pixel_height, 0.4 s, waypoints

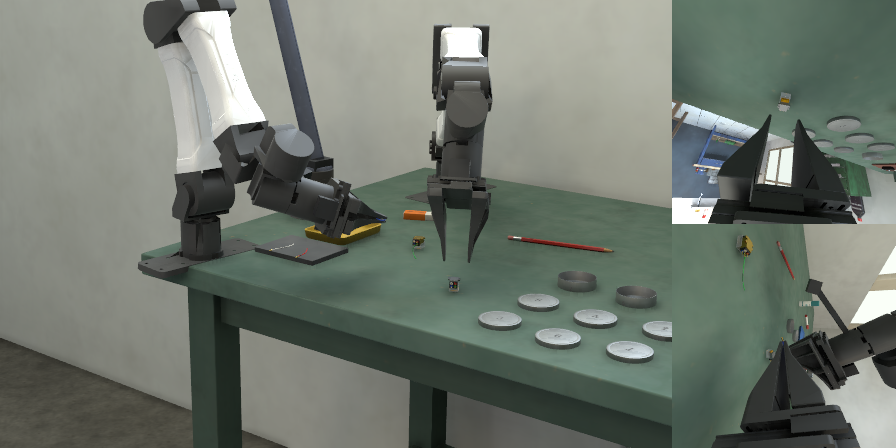R 64 436 1598, 94 32 14, 30 -94 14, 2. L 174 471 1532, -10 86 -50, 98 1 -18, 32. Camera 522, 0 27 96, 100 0 0

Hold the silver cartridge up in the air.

R378216087499501499498 L456258043
